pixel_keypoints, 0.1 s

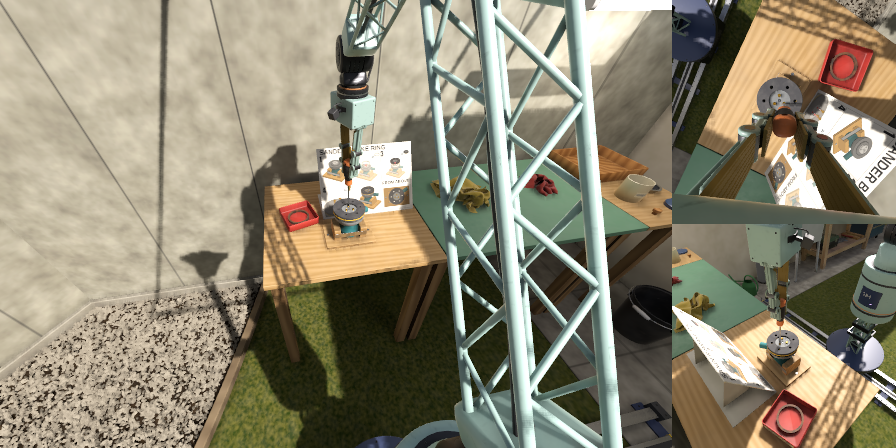R 48 -193 919, 0 74 67, -55 -56 62, 31. Base. Camera 778, 0 -74 -67

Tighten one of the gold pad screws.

R514368503513419512512415494 B500500500
